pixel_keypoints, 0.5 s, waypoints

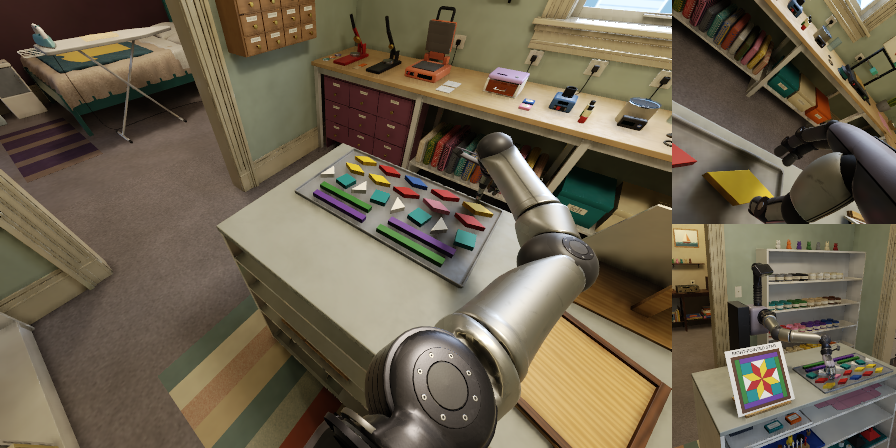R 426 -86 735, 0 68 73, 88 -35 32, 44, tips 13 11 105, 20 68 105, 5 68 105, -8 34 56. Base. Head -50 47. Camera 555, 0 -68 -73

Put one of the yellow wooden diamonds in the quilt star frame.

R666403508638463506656450509t500499500i499501500m500500500r500500499 B500500500 E501500
